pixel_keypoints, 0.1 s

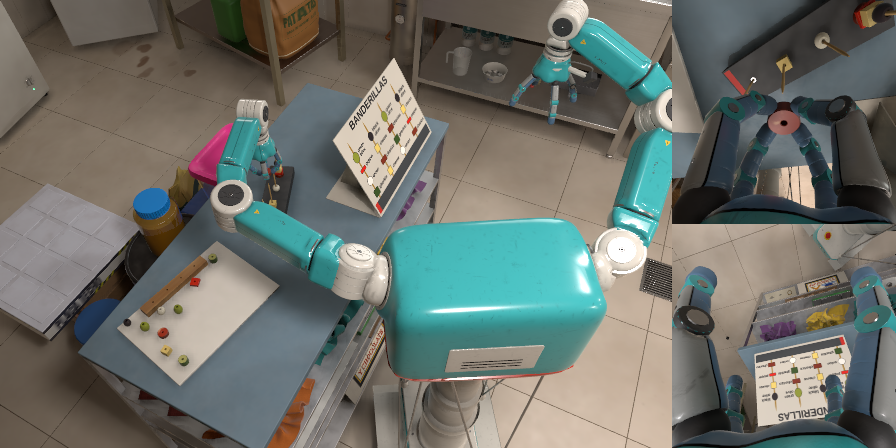R 500 -300 1330, 5 62 78, -100 6 2, 126, tips 0 -73 123, 72 0 123, 0 72 123, -72 0 123. L -200 -151 1571, 6 62 78, -16 -77 62, 22, tips 0 17 123, 17 0 123, 0 -18 123, -18 0 123. Base. Camera 1313, -5 -62 -78

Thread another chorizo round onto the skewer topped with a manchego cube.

R717250500 L422377505429418502430429508t500489495i484500492m500516493r515500493 B500500500
